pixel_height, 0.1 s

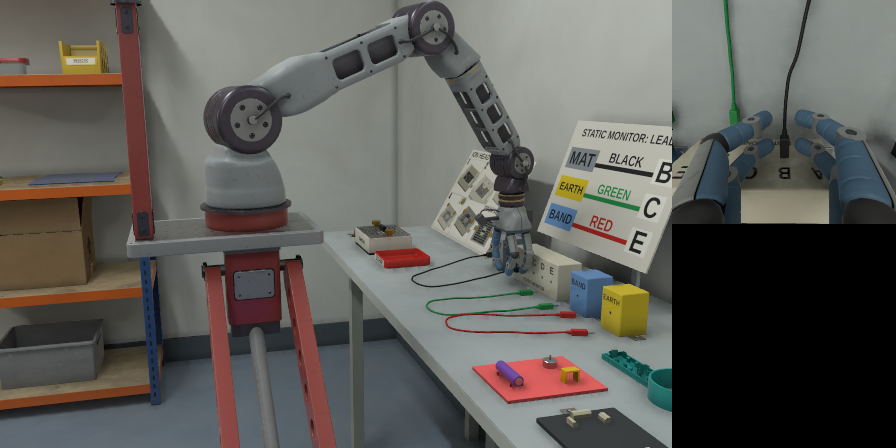R 411 418 1500, 3 100 1, -25 0 97, 24, tips 18 -20 147, 18 20 147, -18 20 146, -18 -20 147. Base. Camera 467, 0 20 98, 100 2 0

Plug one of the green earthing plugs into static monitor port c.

R509260066500501500499t500499500i500500499m500500500r500500500 B500500500
